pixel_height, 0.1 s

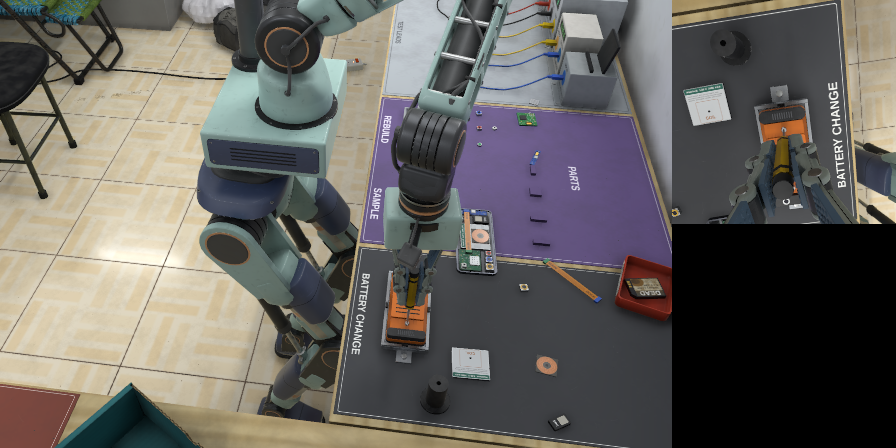R 110 747 591, 0 100 0, -100 0 2, 13. Base. Camera 856, 0 72 70, 100 0 0

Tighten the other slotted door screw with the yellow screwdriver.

R411289111500495500487 B500500500
